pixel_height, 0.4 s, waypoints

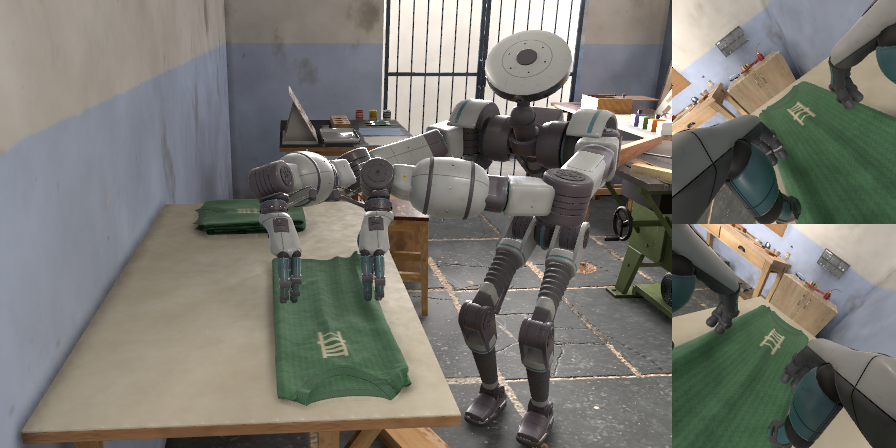R -106 591 1345, 0 100 0, 19 0 -98, 63, tips 22 16 153, 30 100 154, 6 100 154. L 83 592 1363, 1 100 0, -2 0 100, 64, tips 21 -16 153, 30 -100 155, 6 -100 155. Base. Camera 658, 0 31 95, 100 -1 0

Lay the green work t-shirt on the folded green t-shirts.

R286302028501501500500t500500500i500500500m500500500 L367300025500499501501t500500500i500500500 B500500500
